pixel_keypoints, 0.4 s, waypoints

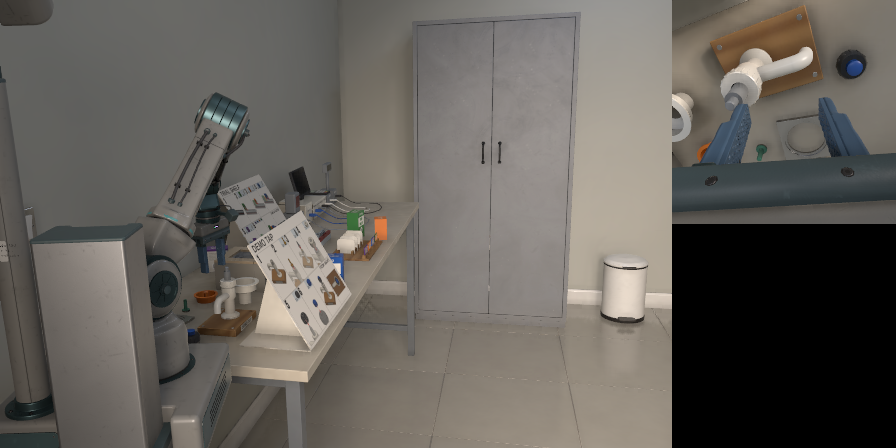R -326 108 1703, 6 96 26, -47 26 -84, 58. Base. Camera 654, -4 -97 -22

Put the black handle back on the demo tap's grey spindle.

R340526444351574464355598457 B500500500
